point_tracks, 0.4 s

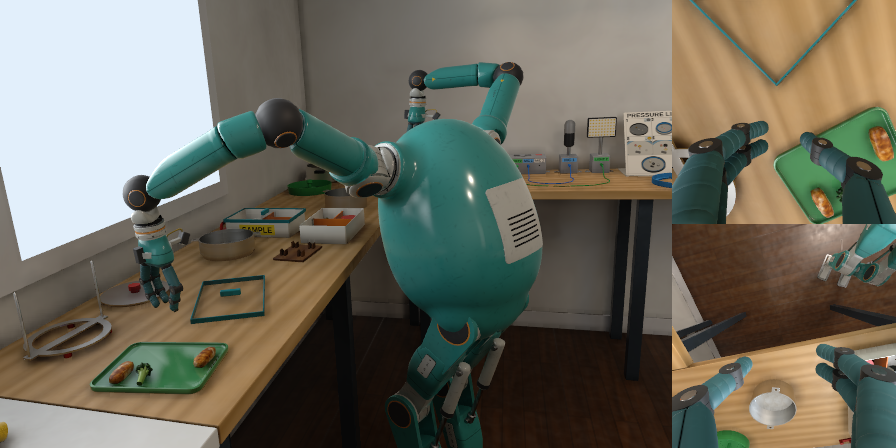R 286 -273 1973, -1 96 30, -44 26 -86, 70, tips 0 -44 146, 12 43 147, -12 43 147. L -354 160 1147, 10 94 33, 74 15 -65, 34, tips 0 26 146, 12 -25 146, -12 -25 147. Base. Camera 507, -7 -96 -26
0: (416.3, 113.0, 1.938)
1: (418.5, 145.1, 2.012)
2: (410.6, 148.7, 1.935)
3: (0.000, -0.044, 0.146)
4: (0.012, 0.043, 0.147)
5: (-0.012, 0.043, 0.147)
10: (153.6, 246.8, 1.107)
11: (172.6, 303.1, 1.129)
12: (158.5, 296.8, 1.164)
13: (0.000, 0.026, 0.146)
14: (0.012, -0.025, 0.146)
15: (-0.012, -0.025, 0.147)
base: (0.000, 0.000, 0.000)

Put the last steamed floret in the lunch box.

0: (416.3, 113.0, 1.938)
1: (418.5, 145.1, 2.012)
2: (410.6, 148.7, 1.934)
10: (136.2, 265.9, 1.003)
11: (160.0, 326.2, 1.029)
12: (134.9, 324.7, 1.043)
